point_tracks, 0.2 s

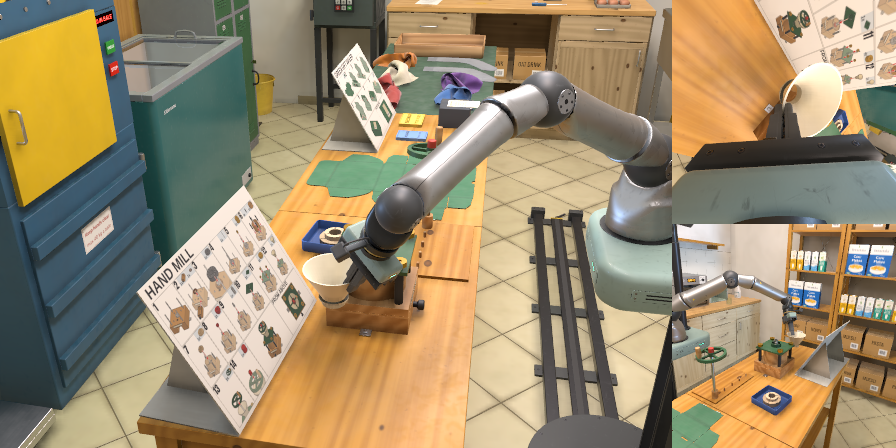R 28 109 1270, -32 59 74, -58 -74 34, 2. Base. Camera 851, -2 -89 -46
0: (374.4, 245.4, 1.182)
1: (354.0, 287.3, 1.267)
2: (347.0, 278.2, 1.274)
base: (0.000, 0.000, 0.000)

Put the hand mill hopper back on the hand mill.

0: (376.9, 215.2, 1.175)
1: (358.8, 257.8, 1.263)
2: (353.2, 249.2, 1.271)
